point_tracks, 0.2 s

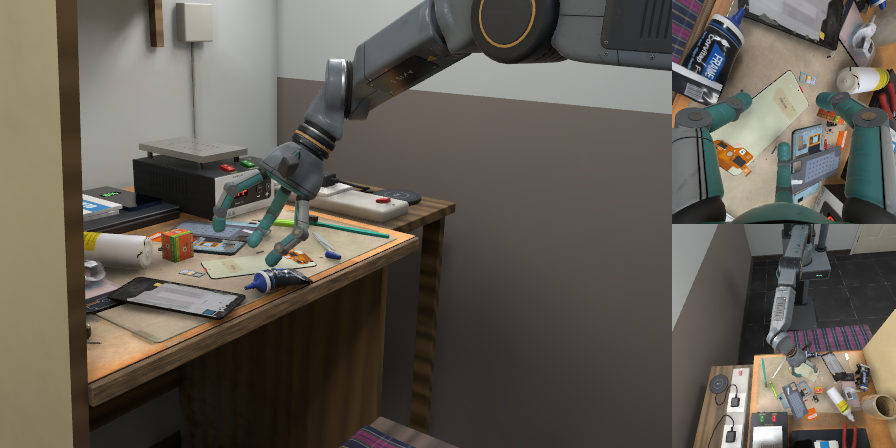R -122 22 947, -54 84 2, -71 -47 52, 81, tips 0 -49 147, 42 24 147, -42 24 147. Camera 341, 3 -96 -29
0: (295.3, 167.2, 0.945)
1: (273.1, 256.2, 0.921)
2: (226.8, 221.4, 0.973)
3: (0.000, -0.049, 0.147)
4: (0.042, 0.024, 0.147)
5: (-0.042, 0.024, 0.147)

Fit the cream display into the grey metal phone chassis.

0: (295.0, 177.6, 0.948)
1: (272.8, 266.6, 0.924)
2: (226.6, 231.1, 0.977)
4: (0.043, 0.024, 0.147)
5: (-0.043, 0.024, 0.147)
